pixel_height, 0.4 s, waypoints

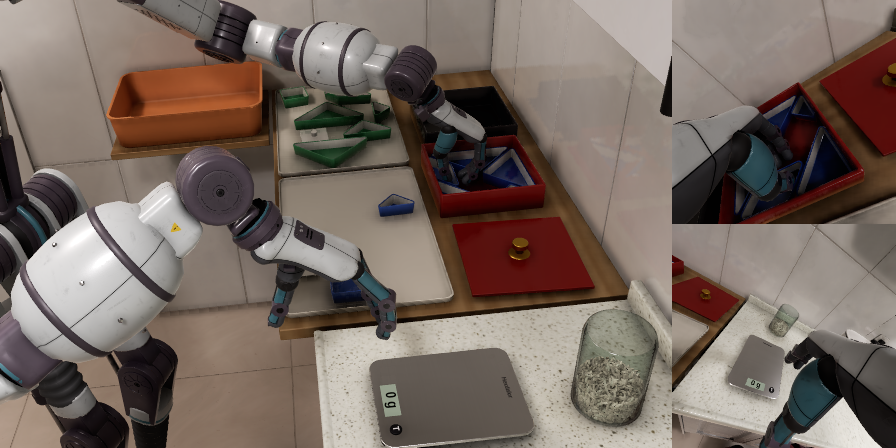R -50 661 717, 0 100 0, 99 0 -10, 119, tips 21 -14 152, 30 130 154, 6 130 155. L 205 826 1322, -10 100 -2, -98 -10 -16, 17, tips 21 -39 153, 34 -77 155, 9 -75 154. Base. Camera 864, -4 58 81, 100 6 0

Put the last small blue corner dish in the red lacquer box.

R328316204t500500500i500500500 L456156082499498500501t500500500i500499500m501498501 B500500500
